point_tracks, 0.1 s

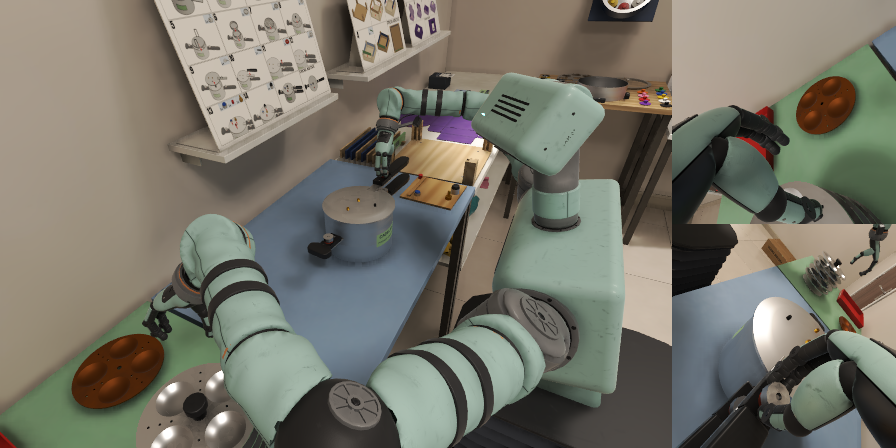R 142 -153 1130, 6 83 55, -44 51 -73, 18, tips 12 21 104, 20 51 105, 5 53 105. L -235 168 609, 5 83 56, 99 1 -10, 59, tips 12 -4 104, 18 -75 105, 3 -76 105. Base. Camera 685, -5 -83 -56
0: (384.0, 131.1, 1.064)
1: (385.8, 168.0, 1.144)
2: (381.2, 173.4, 1.116)
3: (0.012, 0.021, 0.104)
4: (0.020, 0.051, 0.105)
5: (0.005, 0.053, 0.105)
10: (163.3, 272.2, 0.542)
11: (210.4, 330.6, 0.605)
12: (162.5, 328.8, 0.613)
13: (0.012, -0.004, 0.104)
14: (0.018, -0.075, 0.105)
15: (0.003, -0.076, 0.105)
base: (0.000, 0.000, 0.000)

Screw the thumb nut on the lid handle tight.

0: (384.2, 131.0, 1.064)
1: (384.8, 168.8, 1.139)
2: (382.0, 172.1, 1.121)
3: (0.014, 0.031, 0.102)
4: (0.019, 0.045, 0.103)
5: (0.005, 0.046, 0.103)
10: (162.9, 272.4, 0.542)
11: (210.1, 330.7, 0.605)
12: (162.2, 329.0, 0.613)
13: (0.012, -0.003, 0.104)
14: (0.018, -0.076, 0.105)
